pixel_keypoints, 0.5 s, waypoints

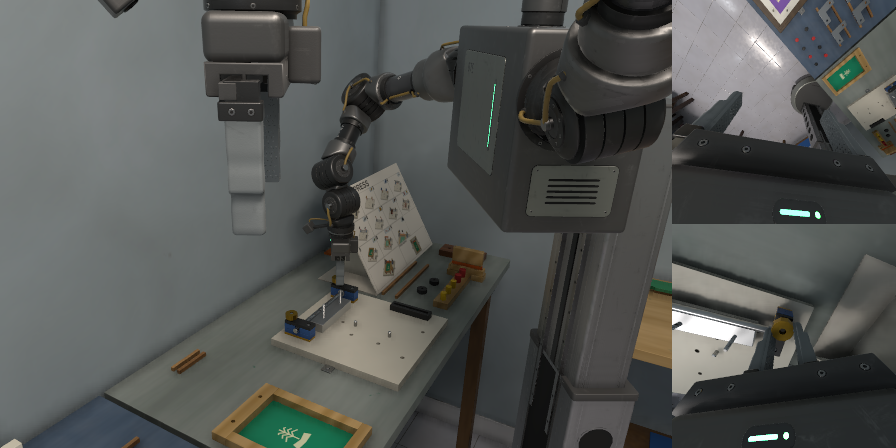R 10 140 1401, -1 93 36, 0 -36 93, 26. L -57 -27 394, -2 93 36, -2 -36 93, 110. Base. Camera 703, 2 -93 -36

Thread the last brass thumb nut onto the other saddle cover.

R503516497499581507505577486 L417186500 B500500500
